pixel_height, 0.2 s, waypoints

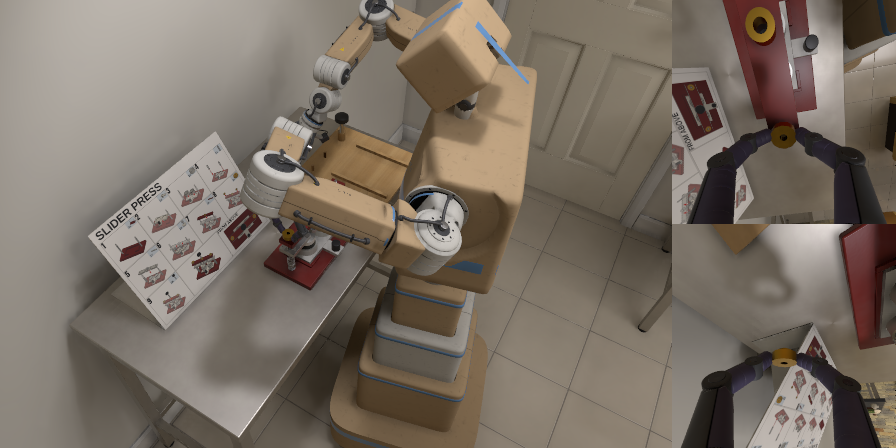R -150 1076 1127, -53 82 -20, 42 5 -91, 24, tips 0 -20 145, 0 20 146. L -114 1046 867, -1 100 0, 77 1 -64, 23, tips 0 20 146, 0 -20 146. Base. Camera 1200, 0 76 65, 100 0 0

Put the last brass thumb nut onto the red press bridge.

R296165147498483499486t500514495i500479492 L287232153500500500485t500485494i500523490 B500500500
